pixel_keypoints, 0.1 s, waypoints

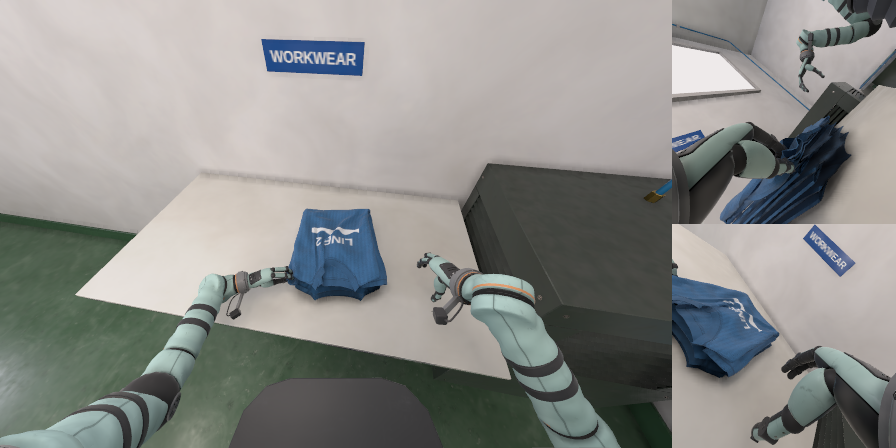R 220 136 537, -2 55 84, -14 -83 54, 70, tips 13 -2 104, 18 80 105, 4 80 105. L -151 175 701, 73 26 63, -61 67 42, 0, tips 12 -43 104, 17 -55 106, 3 -54 105. Base. Head 0 45. Camera 688, 0 -69 -73

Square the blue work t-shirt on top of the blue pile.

R612552501596608504584559497t500501500i500500500m500500500 L414574499450585501454578495t506462473i500532484m501515493 B499500500 E500499
